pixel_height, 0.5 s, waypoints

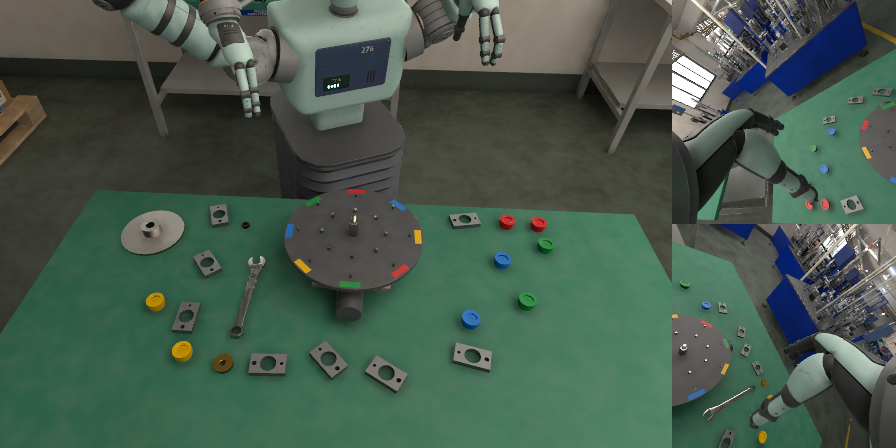R -150 399 706, 0 100 0, 35 0 -94, 81, tips 13 -10 103, 18 89 104, 3 90 105. L 229 353 783, 0 100 0, -35 0 94, 81, tips 13 10 103, 18 -89 104, 3 -90 105. Base. Camera 822, 0 70 71, 100 1 0

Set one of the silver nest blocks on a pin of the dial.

R246095423 L471046469500500500500 B497468565
